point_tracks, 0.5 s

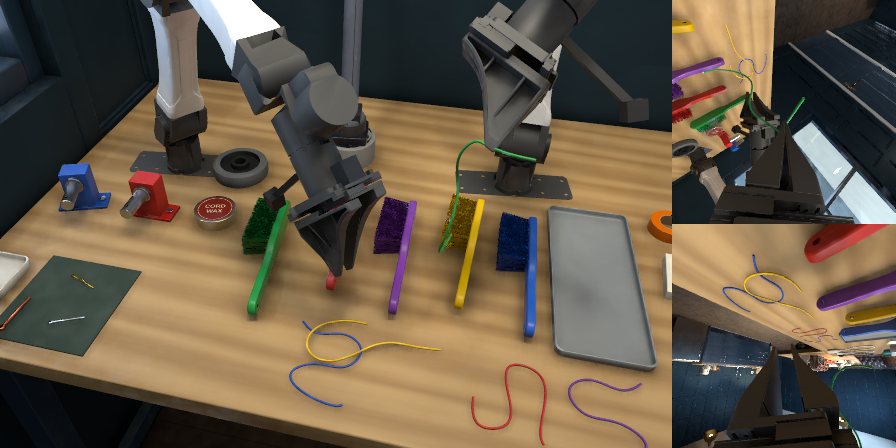R 6 51 731, 44 90 3, 66 -34 67, 19. L 168 -88 614, -65 76 8, -22 -9 -97, 0. Camera 1474, 0 -76 -65
0: (297.5, 177.3, 0.727)
1: (329.3, 269.7, 0.718)
2: (349.6, 257.6, 0.744)
10: (572.3, 50.6, 0.605)
11: (495.4, 137.3, 0.604)
12: (494.5, 141.6, 0.624)

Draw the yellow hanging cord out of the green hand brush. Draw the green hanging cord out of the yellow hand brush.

0: (239.1, 133.1, 0.746)
1: (228.6, 231.4, 0.717)
2: (297.5, 215.1, 0.760)
10: (463.0, 63.4, 0.617)
11: (384.7, 146.2, 0.618)
12: (386.5, 149.4, 0.638)
